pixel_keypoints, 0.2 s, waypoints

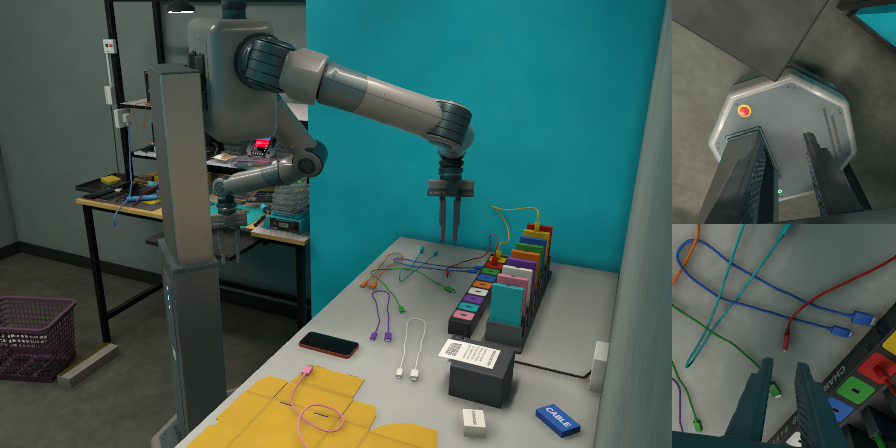R 331 37 1826, -2 100 9, 100 2 -4, 24. L -366 127 2173, 6 99 12, 97 -9 24, 40. Base. Camera 1605, 0 -94 -35

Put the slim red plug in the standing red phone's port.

R611477508602537509617537509 L392502500 B500500500
